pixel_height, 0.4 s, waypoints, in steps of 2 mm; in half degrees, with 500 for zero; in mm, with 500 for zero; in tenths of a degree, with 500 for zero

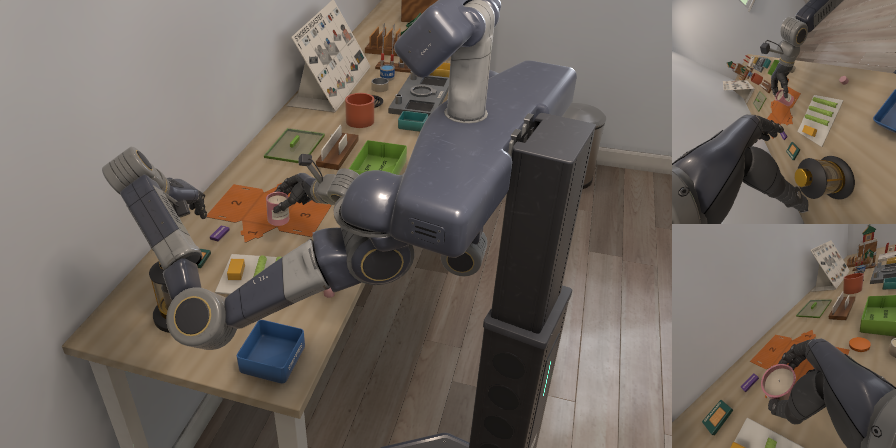R -176 936 1401, -80 60 4, 5 0 100, 49, tips 14 15 124, 24 79 125, 6 79 125, -10 43 56, -22 42 51. L -346 798 1111, -21 97 15, -58 0 -82, 96, tips 15 12 123, 21 -106 124, 4 -106 125, -13 -107 122, -28 -104 102. Base. Camera 1882, -2 59 81, 100 4 0

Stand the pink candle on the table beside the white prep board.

R279209459500500500485t503537489i498480495m500482495r500500500l501499500 L179227540500500500480t500486501i500515502m500514500r500514500l501510505 B500501500
